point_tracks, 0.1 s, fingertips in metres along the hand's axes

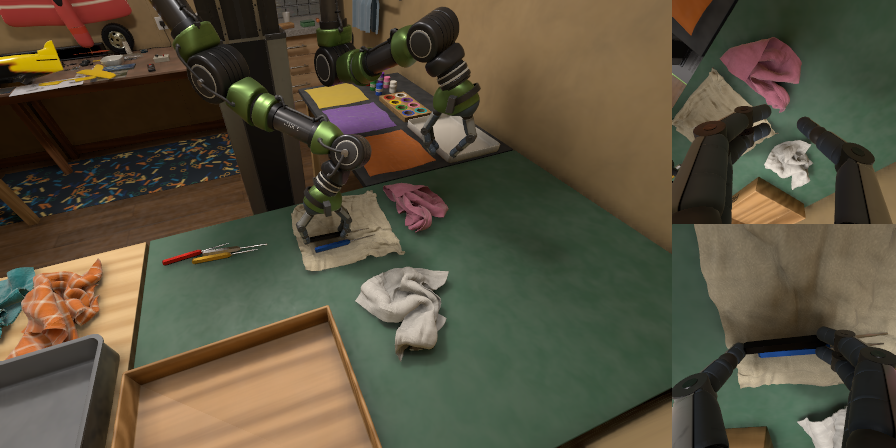R -26 26 781, 4 72 70, 95 -24 20, 76, tips 0 -50 146, 12 44 147, -12 43 147. L 252 -176 708, 3 72 70, 85 34 -39, 28, tips 0 23 145, 12 -22 146, -12 -22 147. Base. Camera 600, -4 -71 -70
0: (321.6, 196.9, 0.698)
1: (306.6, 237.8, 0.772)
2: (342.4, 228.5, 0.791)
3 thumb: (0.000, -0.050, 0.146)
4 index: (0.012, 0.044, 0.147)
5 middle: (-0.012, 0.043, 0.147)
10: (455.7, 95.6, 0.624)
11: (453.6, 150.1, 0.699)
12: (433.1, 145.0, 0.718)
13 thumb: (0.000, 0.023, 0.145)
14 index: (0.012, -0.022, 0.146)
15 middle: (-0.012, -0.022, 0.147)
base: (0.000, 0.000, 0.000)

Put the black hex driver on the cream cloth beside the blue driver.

0: (321.6, 199.2, 0.702)
1: (309.6, 238.9, 0.778)
2: (339.7, 231.0, 0.794)
3 thumb: (0.000, -0.040, 0.146)
4 index: (0.012, 0.035, 0.146)
5 middle: (-0.012, 0.034, 0.146)
10: (455.6, 95.7, 0.624)
11: (453.6, 150.1, 0.699)
12: (433.0, 145.0, 0.718)
14 index: (0.012, -0.023, 0.146)
